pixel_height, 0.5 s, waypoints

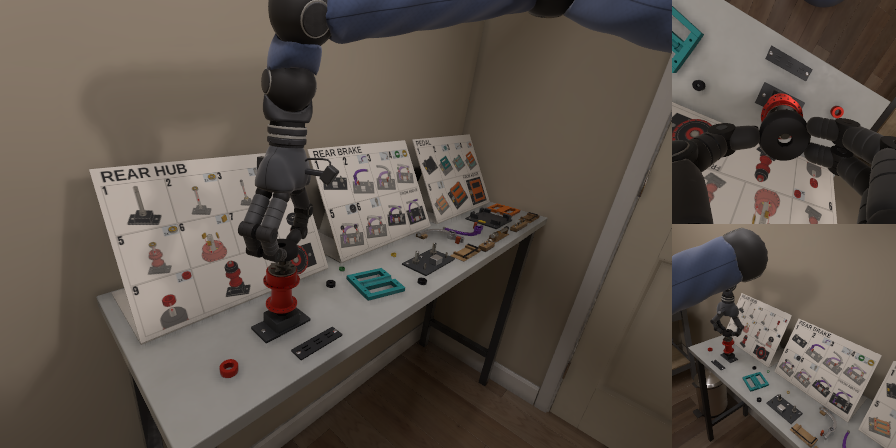R -74 266 521, -2 100 -6, -38 -6 -92, 46, tips 0 -36 160, 15 32 160, -15 33 160. Base. Camera 421, 2 38 93, 100 -7 0

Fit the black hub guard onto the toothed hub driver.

R281258139500500500485t500505498i500495499m500496499 B500500500
